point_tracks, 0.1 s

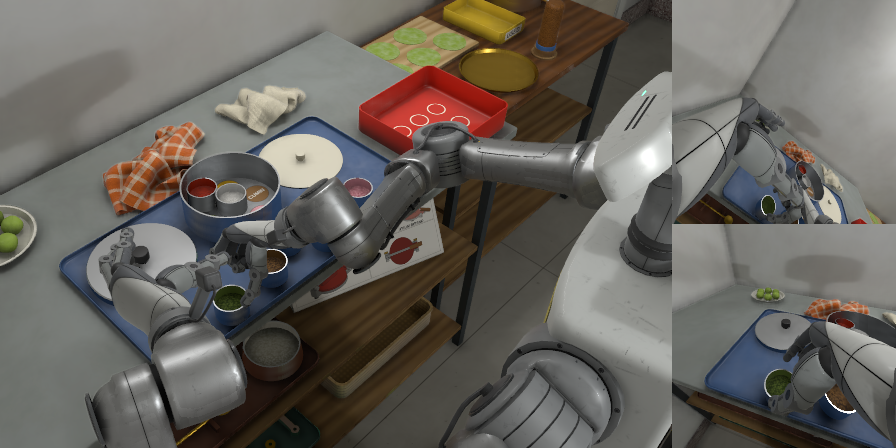R -172 100 1175, -36 86 35, -71 -50 50, 40, tips 12 12 134, 16 89 136, 7 47 80, -11 43 71. L -198 30 885, 18 -44 88, 98 13 -14, 104, tips 9 10 133, 25 -112 135, 6 -113 135, -11 -113 131. Base. Camera 966, 1 -72 -70
0: (252.4, 221.0, 1.133)
1: (240.4, 295.1, 1.160)
2: (217.0, 275.1, 1.190)
3: (0.012, 0.012, 0.134)
4: (0.016, 0.089, 0.136)
5: (0.007, 0.047, 0.080)
6: (-0.011, 0.043, 0.071)
10: (130.6, 300.0, 0.780)
11: (221.5, 254.3, 0.877)
12: (125.1, 241.0, 0.894)
13: (0.009, 0.010, 0.133)
14: (0.025, -0.112, 0.135)
15: (0.006, -0.113, 0.135)
16: (-0.011, -0.113, 0.131)
base: (0.000, 0.000, 0.000)

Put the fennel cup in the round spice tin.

0: (252.8, 227.6, 1.144)
1: (241.6, 301.4, 1.170)
2: (217.3, 280.5, 1.202)
3: (0.012, 0.010, 0.134)
4: (0.017, 0.091, 0.136)
10: (130.7, 299.8, 0.780)
11: (221.6, 254.2, 0.877)
12: (125.2, 240.8, 0.894)
